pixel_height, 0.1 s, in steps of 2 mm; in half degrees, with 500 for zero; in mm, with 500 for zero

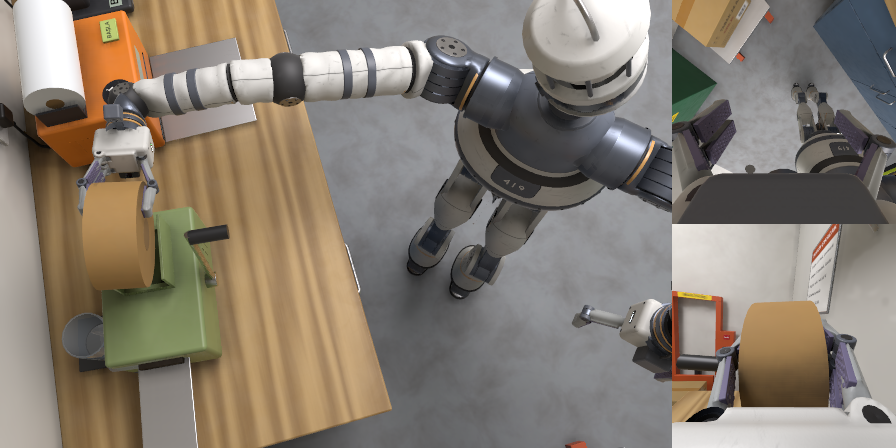R -321 786 280, 14 -32 -94, -99 -9 -11, 71. L 414 849 92, 0 100 0, -87 0 50, 120. Camera 1990, 0 95 31, 100 0 0

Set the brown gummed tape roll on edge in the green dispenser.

R116216588509501492489 L617342572500500500500
